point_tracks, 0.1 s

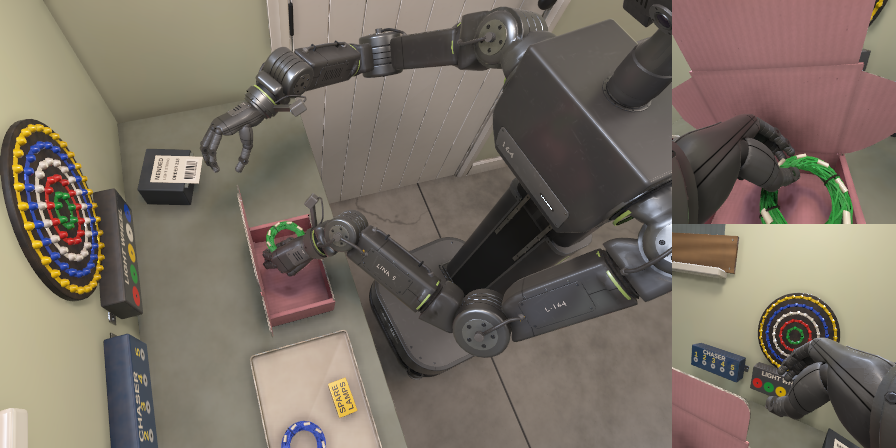R -197 -106 805, -20 90 38, -85 3 -52, 30, tips 13 18 105, 18 61 105, 3 60 105, -10 61 102, -23 63 92. L -134 58 957, -45 -2 90, 71 -61 34, 14, tips 13 -24 105, 20 -50 105, 5 -51 105, -9 -36 47, -18 -35 43. Base. Camera 1005, 5 -43 -90
0: (234.1, 98.4, 0.759)
1: (239.7, 165.5, 0.818)
2: (212.9, 164.4, 0.791)
3: (0.013, 0.018, 0.105)
4: (0.018, 0.061, 0.105)
5: (0.003, 0.060, 0.105)
6: (-0.010, 0.061, 0.102)
7: (-0.023, 0.063, 0.092)
10: (293.2, 254.5, 0.850)
11: (279.0, 244.8, 0.963)
12: (267.2, 254.7, 0.951)
13: (0.013, -0.024, 0.105)
14: (0.020, -0.050, 0.105)
15: (0.005, -0.051, 0.105)
16: (-0.009, -0.036, 0.047)
17: (-0.018, -0.035, 0.043)
base: (0.000, 0.000, 0.000)

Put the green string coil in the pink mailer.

0: (234.0, 98.2, 0.759)
1: (239.8, 165.3, 0.818)
2: (212.7, 164.3, 0.792)
10: (293.1, 256.6, 0.863)
11: (276.9, 248.8, 0.974)
12: (269.8, 254.6, 0.967)
13: (0.015, -0.035, 0.102)
14: (0.019, -0.045, 0.104)
15: (0.005, -0.046, 0.103)
16: (-0.009, -0.035, 0.047)
17: (-0.018, -0.034, 0.043)
